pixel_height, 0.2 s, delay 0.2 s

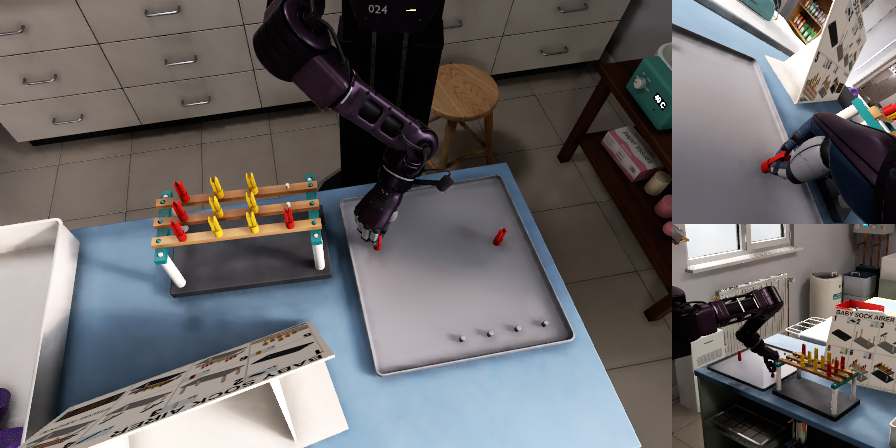R 58 771 455, -3 100 -3, -64 -5 -77, 0, tips 13 32 105, 14 48 106, 6 37 61, -8 34 54, -18 33 49. Base. Camera 809, -2 84 53, 100 3 0

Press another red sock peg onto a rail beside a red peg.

R377234050t501508498i501491497m500500496r500500497l500500498 B500500500
